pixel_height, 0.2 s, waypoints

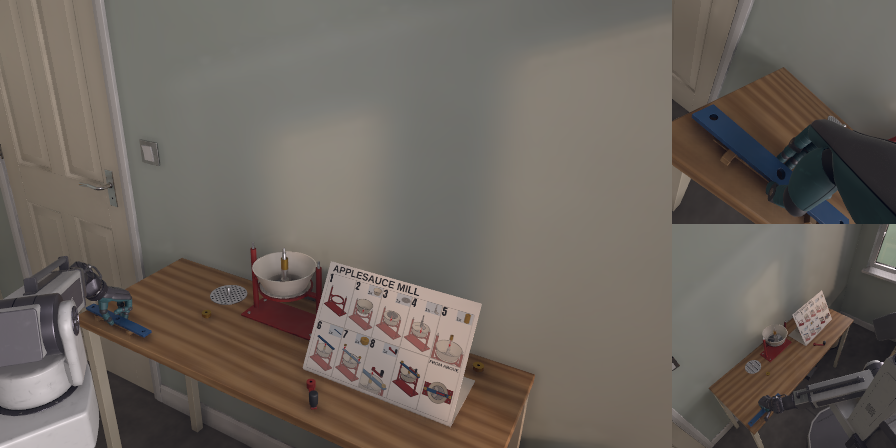R -658 972 1446, 0 100 0, 51 0 86, 25, tips 17 27 123, 21 67 123, 4 67 126, -9 32 79, -18 32 71. Base. Camera 995, 0 41 91, 100 -1 0

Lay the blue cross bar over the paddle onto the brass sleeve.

R116317023500500500485t501514495i499491498m500493498r500500499l500500501 B500500500
